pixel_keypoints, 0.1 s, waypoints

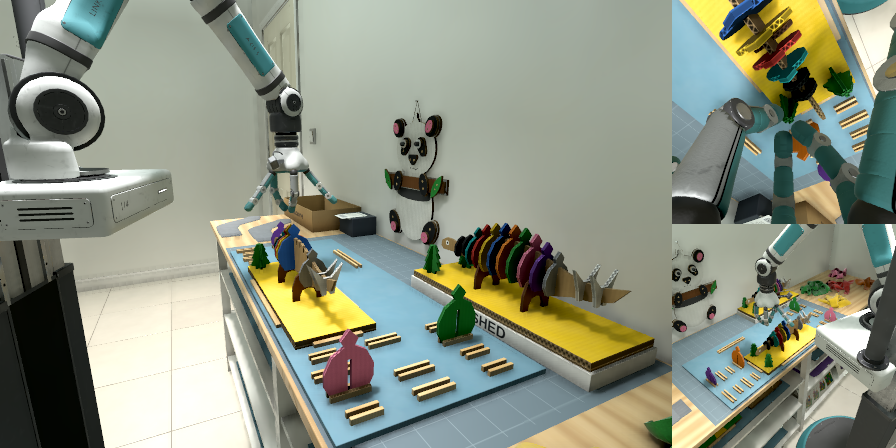R -120 -46 938, 2 97 24, -42 -21 88, 13, tips 0 -14 147, 112 -37 130, 9 12 146, -9 12 147, -109 -36 133. Base. Camera 371, -1 -97 -22

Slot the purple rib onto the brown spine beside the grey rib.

R448409565453476561448472566t500500499i501500499m500501500r500500500l496499496 B500500500
